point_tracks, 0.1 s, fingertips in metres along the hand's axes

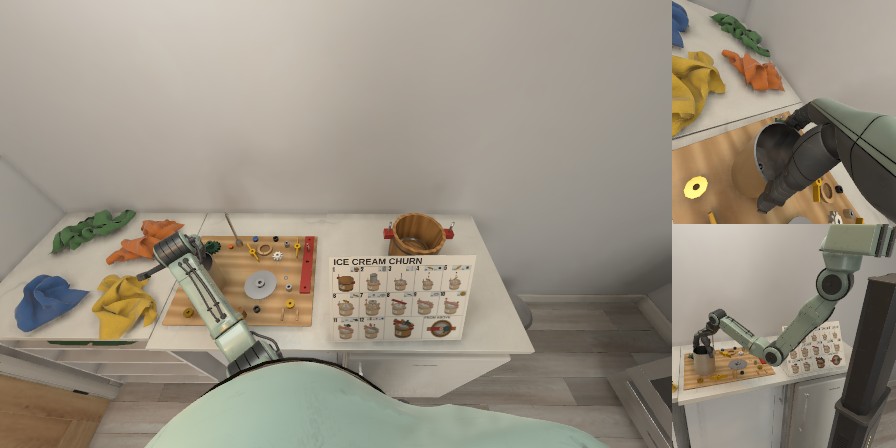R -465 142 854, 0 66 75, -50 -65 57, 115, tips 19 -13 147, 30 125 149, 8 126 150, -13 49 80. Base. Head -25 49. Camera 872, 0 -66 -75
0: (178.7, 244.1, 0.764)
1: (199.1, 281.6, 0.815)
2: (191.5, 251.3, 0.893)
3 thumb: (0.019, -0.013, 0.147)
4 index: (0.030, 0.125, 0.149)
5 middle: (0.008, 0.126, 0.150)
6 ring: (-0.013, 0.049, 0.080)
base: (0.000, 0.000, 0.000)
head: (-0.443, 0.849)

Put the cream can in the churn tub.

0: (178.7, 244.3, 0.764)
1: (199.0, 281.5, 0.816)
2: (191.5, 251.6, 0.892)
3 thumb: (0.019, -0.010, 0.148)
4 index: (0.031, 0.119, 0.150)
5 middle: (0.008, 0.122, 0.150)
head: (-0.442, 0.849)
